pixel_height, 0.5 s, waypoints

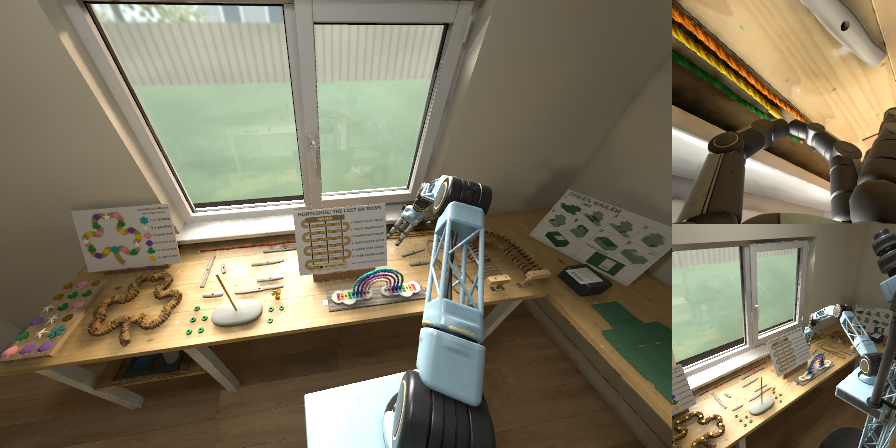R 372 842 942, -23 96 13, -61 -4 -79, 0, tips 0 -5 167, 30 125 156, 0 16 172, -30 125 157. Base. Camera 906, 0 65 76, 100 0 0

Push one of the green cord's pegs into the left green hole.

R396232046495506504500t500493508i500500500m500490504r500500500 B500500500
